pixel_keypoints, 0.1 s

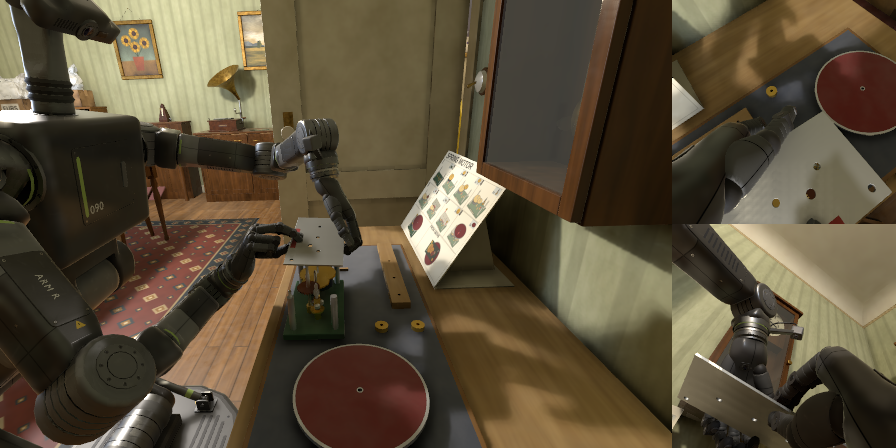R -79 31 662, 100 -8 -3, -8 -89 -46, 0, tips 17 39 124, 21 51 125, 7 51 124, -10 43 56, -22 41 51. L -31 45 663, -44 90 8, -90 -44 5, 0, tips 65 -96 79, 23 -80 105, 5 -84 111, -14 -79 106, -32 -68 91. Base. Camera 431, -3 -94 -35

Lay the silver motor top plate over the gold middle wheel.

R399540496459536494457523494t502529486i498485493m497487493r500500500l500500500 L507455491477534492486540492t500500500i500500500m500500500r500500500l500500500 B500500500
